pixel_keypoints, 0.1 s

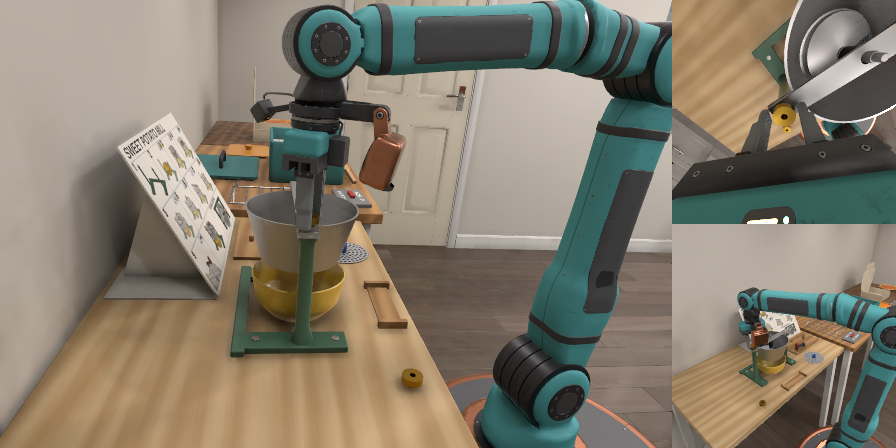R -37 -12 654, -8 94 34, 26 -31 92, 38. Camera 425, 8 -94 -34

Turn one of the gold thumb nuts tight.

R478356501470489528475482475
